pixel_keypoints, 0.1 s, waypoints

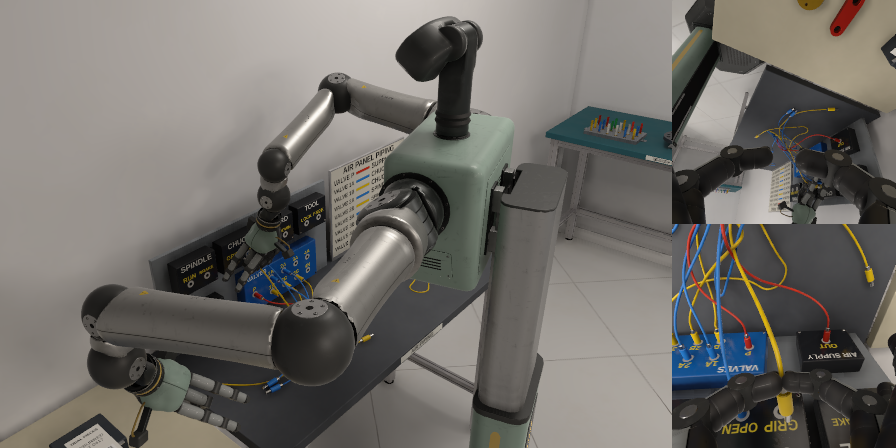R -198 114 1552, -23 77 60, -62 35 -70, 0, tips 0 -10 129, 23 90 138, 0 6 131, -23 88 140. L -251 299 1037, 21 48 85, -94 -14 31, 17, tips 0 18 129, 23 -103 129, 0 -16 131, -23 -103 129. Base. Camera 1077, -2 -88 -47

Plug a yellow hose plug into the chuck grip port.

R419517522417567522410570523t500505497i500492505m500491495r500494503 L320732501343757501361763501t500501501i500501500m500500500r500500500 B500500500
